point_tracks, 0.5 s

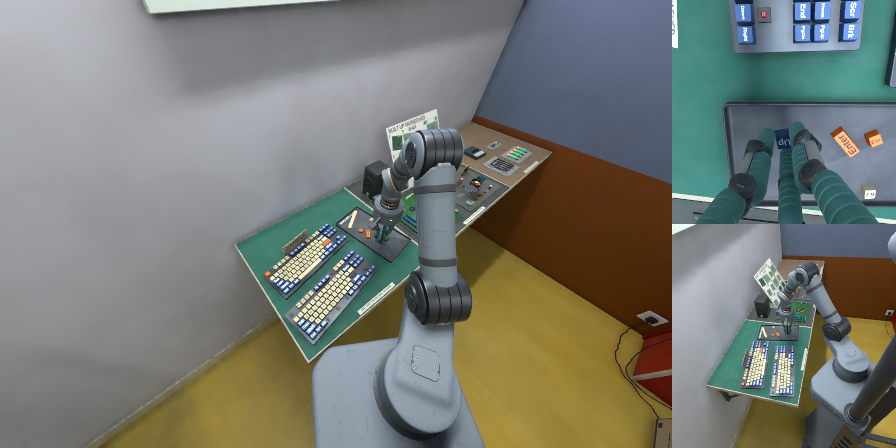R 181 62 910, 1 66 75, -100 1 1, 18. Base. Camera 791, 0 -67 -74
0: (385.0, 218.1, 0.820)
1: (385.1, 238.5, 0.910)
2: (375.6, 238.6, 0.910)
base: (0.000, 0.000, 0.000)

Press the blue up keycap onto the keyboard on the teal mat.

0: (378.2, 229.4, 0.786)
1: (376.8, 247.2, 0.883)
2: (370.8, 252.0, 0.868)
